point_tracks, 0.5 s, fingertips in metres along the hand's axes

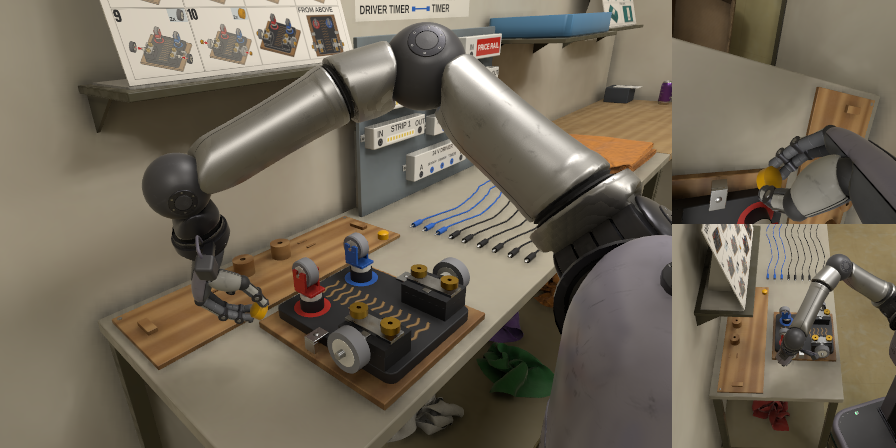R -110 110 598, 71 50 50, -70 55 45, 17, tips 13 24 104, 20 53 106, 5 53 105, -8 36 47. Base. Camera 426, -5 -91 -40
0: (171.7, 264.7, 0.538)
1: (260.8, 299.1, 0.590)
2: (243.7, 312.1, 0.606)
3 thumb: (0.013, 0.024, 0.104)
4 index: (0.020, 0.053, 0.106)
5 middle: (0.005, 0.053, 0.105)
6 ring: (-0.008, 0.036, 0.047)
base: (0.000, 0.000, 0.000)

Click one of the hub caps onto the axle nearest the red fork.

0: (206.2, 426.9, 0.454)
1: (300.3, 366.1, 0.525)
2: (300.3, 380.8, 0.533)
3 thumb: (0.015, 0.041, 0.098)
4 index: (0.018, 0.043, 0.102)
5 middle: (0.005, 0.046, 0.103)
6 ring: (-0.008, 0.035, 0.047)
